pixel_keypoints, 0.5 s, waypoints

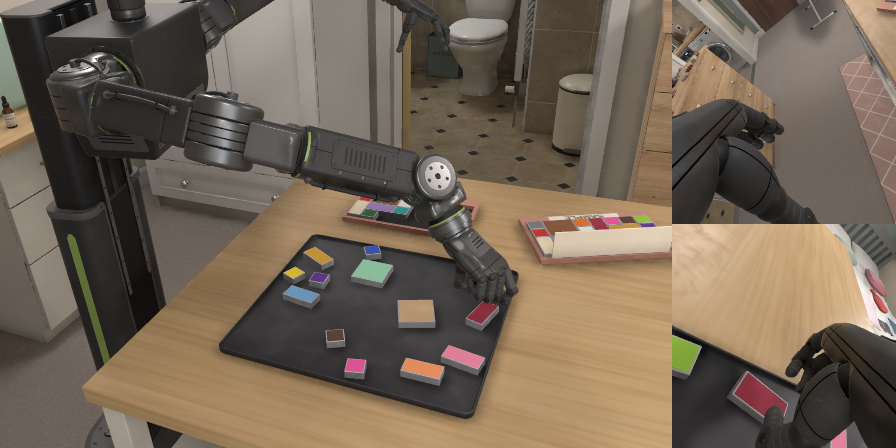R 220 113 987, 5 86 50, 77 29 -57, 19, tips 14 17 91, 14 61 92, 5 36 62, -8 34 56, -18 33 50. L 190 -389 1449, 5 86 51, -100 3 5, 81, tips 13 10 103, 18 -89 104, 3 -90 105, -11 -90 102, -24 -88 86. Base. Camera 1496, -5 -86 -50

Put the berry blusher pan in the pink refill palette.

R649540518631631518656647516t500499500i500500500m500501500r500500499l500500500 L586153500 B500500500
